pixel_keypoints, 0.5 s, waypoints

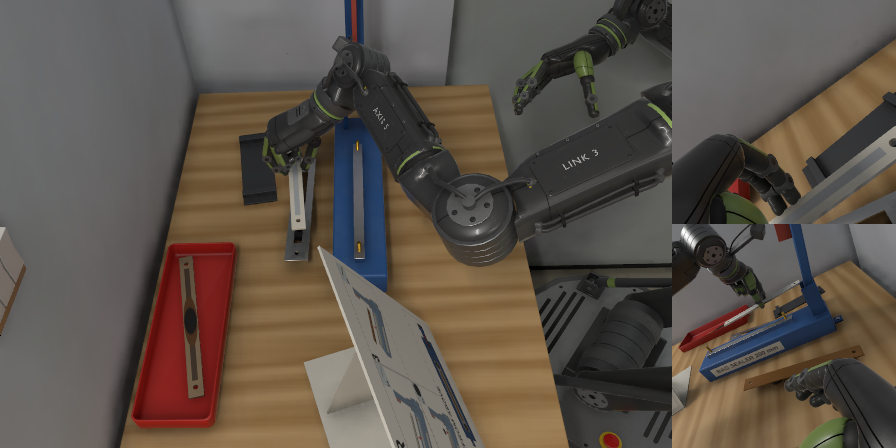R 364 -193 1045, -22 96 -16, -93 -16 32, 96, tips 15 -12 123, 21 106 124, 4 106 125, -13 107 122, -28 104 102. L -71 -99 1048, -1 65 76, 100 -4 4, 17, tips 15 -29 124, 24 -62 125, 6 -61 126, -10 -42 56, -22 -42 51. Base. Camera 839, -5 -63 -78

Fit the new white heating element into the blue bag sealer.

R729226500754330500682320500t500500500 L514345464520433464506433466t501488497i499505498m500507497r500500500l501501501 B500500500
